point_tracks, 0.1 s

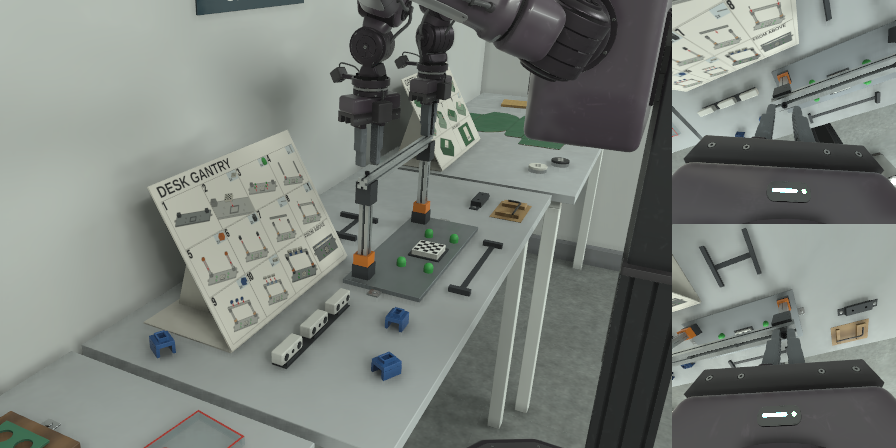R 212 -218 1512, -2 92 39, 62 -29 73, 9. L 60 -124 1232, -2 92 38, 80 -21 56, 24. Base. Camera 1399, 2 -92 -39
0: (430.6, 76.4, 1.465)
1: (423.3, 130.0, 1.501)
2: (429.8, 127.7, 1.522)
10: (369.4, 93.6, 1.186)
11: (375.9, 155.4, 1.244)
12: (357.8, 159.1, 1.220)
base: (0.000, 0.000, 0.000)

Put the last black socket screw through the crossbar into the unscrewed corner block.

0: (430.6, 77.2, 1.466)
1: (424.4, 130.3, 1.505)
2: (429.0, 128.7, 1.520)
10: (369.2, 94.0, 1.185)
11: (375.6, 155.8, 1.244)
12: (357.5, 159.5, 1.219)
